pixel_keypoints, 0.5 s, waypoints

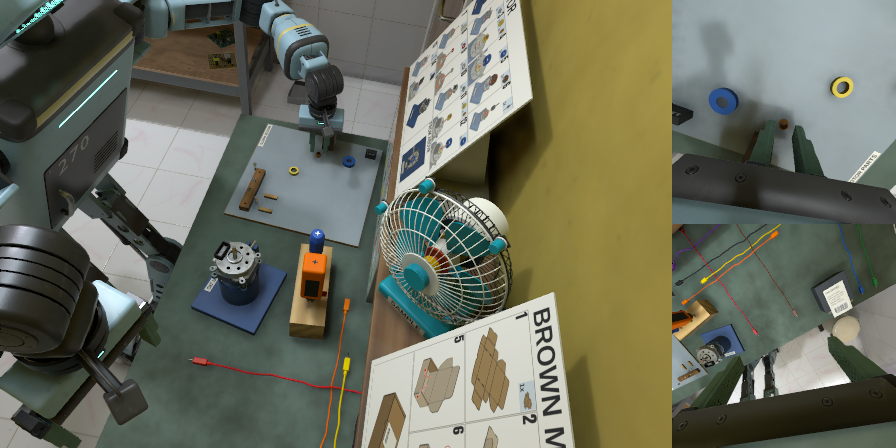R -238 168 495, -9 59 80, -45 69 -56, 110. L -46 -206 1258, -9 59 80, -99 -9 -4, 23. Base. Camera 943, 9 -59 -81

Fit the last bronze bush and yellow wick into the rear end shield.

R234671499316660499228825500 L485338507474387507490389507 B500500500
